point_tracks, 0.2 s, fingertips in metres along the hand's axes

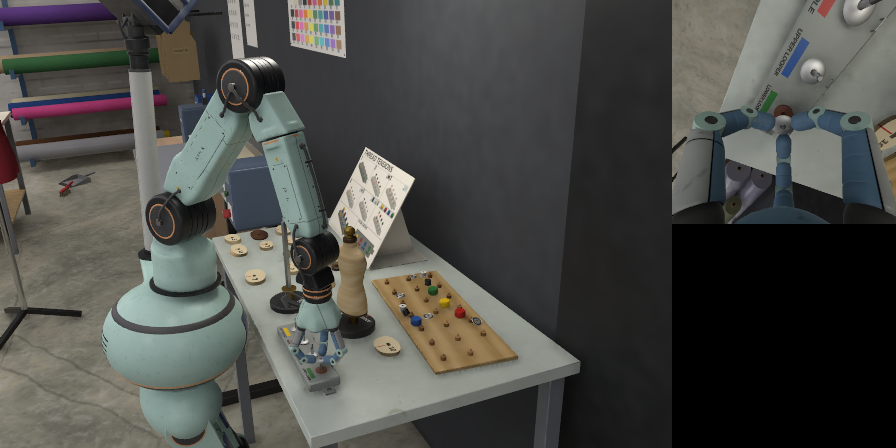R -31 291 1316, 4 93 35, 93 -16 33, 20, tips 0 -19 132, 16 8 132, -15 8 132. Base. Camera 782, -5 -93 -35
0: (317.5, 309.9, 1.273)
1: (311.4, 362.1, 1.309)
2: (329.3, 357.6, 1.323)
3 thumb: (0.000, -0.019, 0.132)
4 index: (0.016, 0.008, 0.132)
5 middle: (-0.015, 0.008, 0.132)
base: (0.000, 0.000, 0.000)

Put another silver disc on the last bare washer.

0: (317.7, 311.6, 1.275)
1: (314.9, 362.9, 1.313)
2: (326.1, 360.0, 1.322)
3 thumb: (0.000, -0.015, 0.130)
4 index: (0.008, 0.005, 0.128)
5 middle: (-0.008, 0.005, 0.128)
